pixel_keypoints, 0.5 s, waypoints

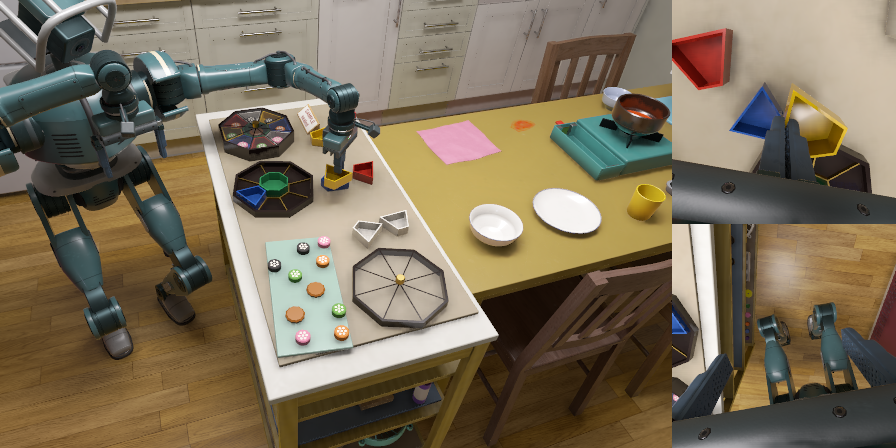R -428 -135 1086, -5 71 70, -78 40 -47, 110. L 8 -151 1355, -4 71 70, -45 61 -65, 2. Base. Camera 937, 5 -71 -70

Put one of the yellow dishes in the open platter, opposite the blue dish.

R287332500 L467339540465397540469393535 B500500500
